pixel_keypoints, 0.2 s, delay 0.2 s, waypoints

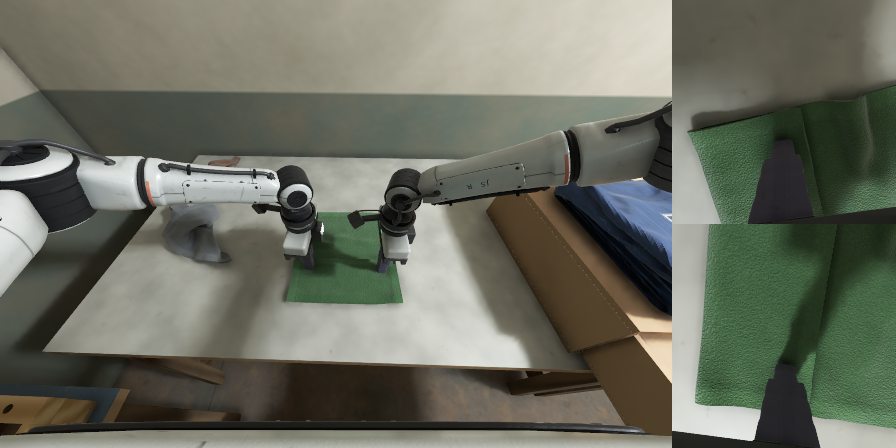R 119 113 587, -1 66 75, 3 -75 66, 0. L -71 107 591, 2 66 75, 12 -75 66, 0. Base. Head 0 49. Camera 1334, 0 -66 -75

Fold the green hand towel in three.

R555502457547560449545538477 L465498457473535477470556449 B500500500 E500499
